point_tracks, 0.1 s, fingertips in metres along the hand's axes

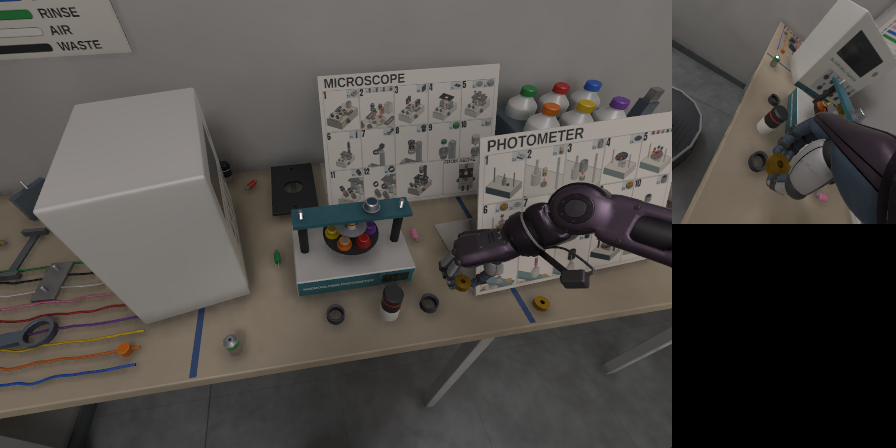R 213 96 536, 0 67 75, -99 -12 11, 20, tips 11 21 104, 21 54 106, 5 55 105, -8 36 47, -18 35 42. Base. Head -12 48. Camera 563, 0 -67 -74
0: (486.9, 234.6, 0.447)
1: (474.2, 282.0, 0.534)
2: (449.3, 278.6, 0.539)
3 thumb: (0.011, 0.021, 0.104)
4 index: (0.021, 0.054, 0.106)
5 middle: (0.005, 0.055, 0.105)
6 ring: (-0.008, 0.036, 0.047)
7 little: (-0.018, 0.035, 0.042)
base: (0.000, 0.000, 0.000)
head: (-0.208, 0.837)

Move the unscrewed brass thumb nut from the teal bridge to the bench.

0: (502.4, 256.7, 0.466)
1: (483.7, 298.4, 0.554)
2: (468.5, 296.1, 0.557)
3 thumb: (0.013, 0.033, 0.101)
4 index: (0.019, 0.048, 0.104)
5 middle: (0.005, 0.049, 0.103)
6 ring: (-0.008, 0.037, 0.047)
